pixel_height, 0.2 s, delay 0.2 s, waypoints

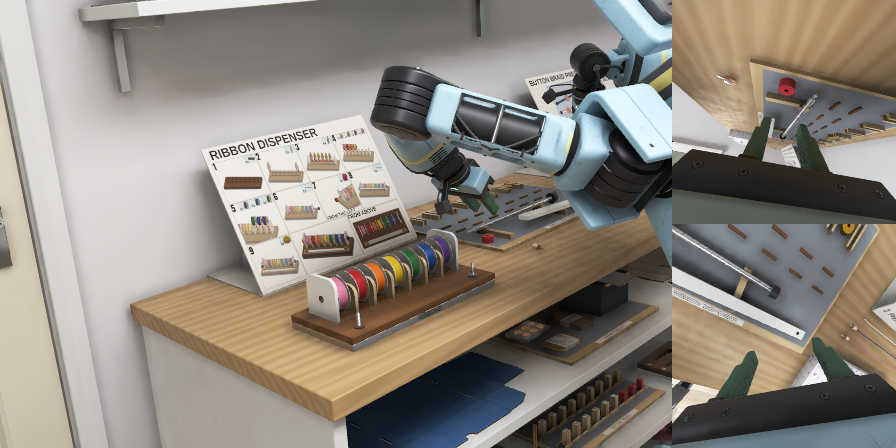R 541 386 1779, 3 98 20, 6 -20 98, 76. L 268 439 1568, 51 71 48, -68 0 73, 36. Base. Camera 523, -2 28 96, 100 8 0

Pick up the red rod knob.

R586150136500499501500 L487229033 B500500500
